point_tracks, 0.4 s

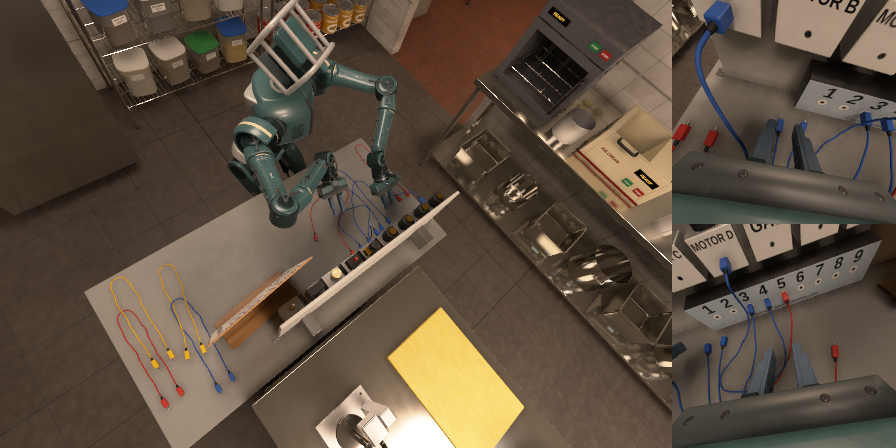R 10 -54 1286, 26 87 43, -84 42 -35, 24. L 226 -82 1379, 33 82 47, -75 53 -39, 24. Base. Camera 1267, 19 -39 -90
0: (329.6, 181.2, 1.235)
1: (342.3, 207.0, 1.294)
2: (333.0, 211.5, 1.279)
10: (381.0, 178.7, 1.323)
11: (384.9, 206.4, 1.371)
12: (392.0, 201.1, 1.388)
base: (0.000, 0.000, 0.000)

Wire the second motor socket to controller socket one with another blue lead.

0: (329.7, 181.2, 1.235)
1: (342.4, 206.9, 1.294)
2: (333.1, 211.5, 1.279)
10: (379.3, 184.5, 1.358)
11: (383.2, 211.3, 1.405)
12: (390.2, 206.1, 1.422)
